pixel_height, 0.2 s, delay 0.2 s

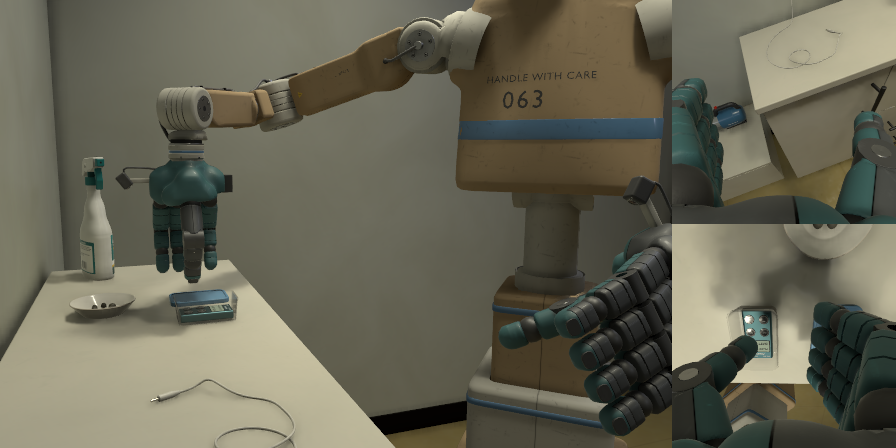R -257 209 998, -1 100 0, -34 0 94, 61, tips 0 -45 180, 43 42 184, 14 42 184, -14 42 184, -43 42 184. L 215 196 540, -91 40 -13, -6 19 98, 156, tips 0 97 180, 43 -94 184, 14 -94 184, -14 -94 184, -43 -94 184. Camera 302, 0 14 99, 100 0 0

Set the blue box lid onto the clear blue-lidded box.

R202260094500500499501t500499500i500500500m500500500r500500500l500500500 Lt500500500i500500500m500500500r500500500l500500500
